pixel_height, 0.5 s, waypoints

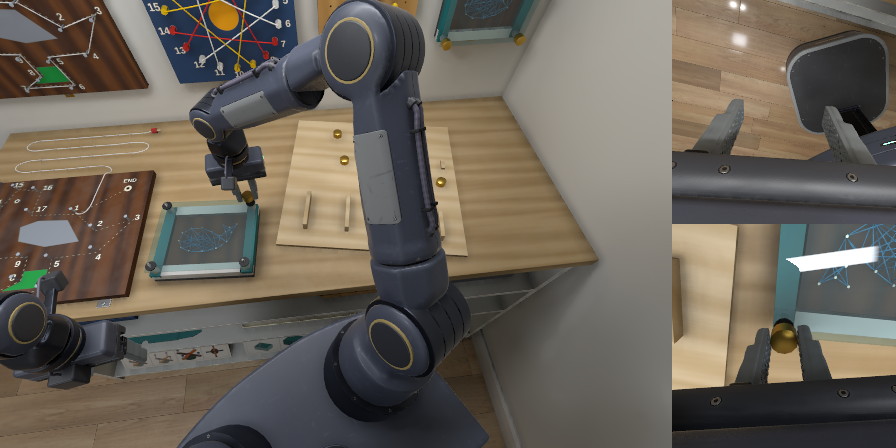R -203 598 449, 0 100 0, -97 0 -24, 24. L -360 569 88, 0 100 0, 96 0 27, 72. Base. Head -36 58. Camera 690, 0 85 53, 100 0 0

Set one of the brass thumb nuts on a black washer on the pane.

R247195082500500500491 L113361121 B500500500 E500500
